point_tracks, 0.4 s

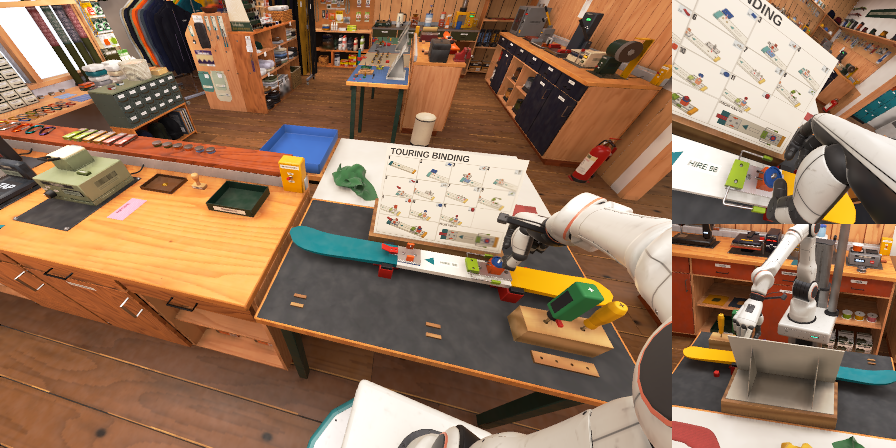R 485 89 696, -1 71 70, 47 -62 63, 21, tips 24 37 155, 24 96 157, 9 62 105, -14 57 94, -30 55 84. Base. Camera 700, 0 -71 -70
0: (527.9, 224.6, 0.611)
1: (503.9, 259.2, 0.683)
2: (504.4, 249.2, 0.708)
3: (0.024, 0.037, 0.155)
4: (0.024, 0.096, 0.157)
5: (0.009, 0.062, 0.105)
6: (-0.014, 0.057, 0.094)
7: (-0.030, 0.055, 0.084)
base: (0.000, 0.000, 0.000)

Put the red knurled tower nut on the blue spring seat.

0: (527.8, 224.6, 0.611)
1: (503.2, 271.1, 0.654)
2: (504.9, 239.0, 0.737)
3: (0.023, -0.010, 0.177)
4: (0.028, 0.148, 0.177)
5: (0.008, 0.137, 0.178)
